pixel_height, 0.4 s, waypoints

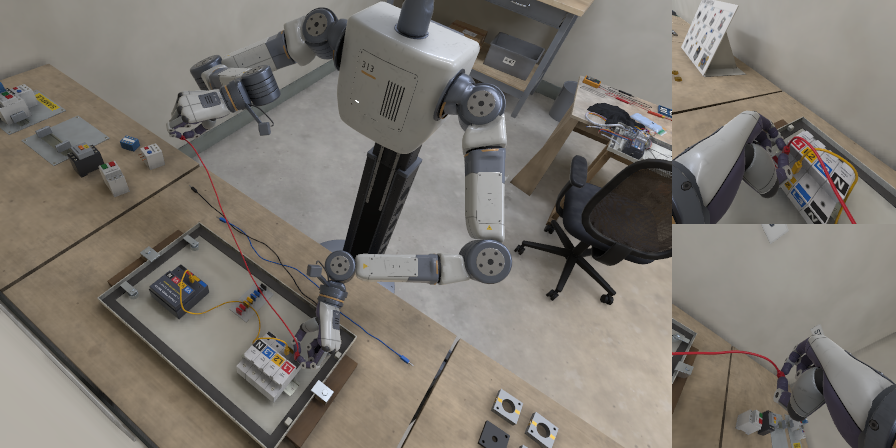R -275 619 739, -60 80 0, -65 -49 -58, 0, tips 18 36 107, 19 55 109, 7 45 63, -10 43 56, -22 42 51. L 32 860 333, -66 63 -42, -50 6 86, 0, tips 15 -36 106, 19 -56 108, 6 -45 63, -10 -43 56, -22 -42 51. Base. Camera 942, 11 76 64, 99 -14 0

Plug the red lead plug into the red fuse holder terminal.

R178136323t503524482i505478482m500499501r500499500l500500500 L295360071500500500500t504478485i506522481r500500500l500500500 B500500500
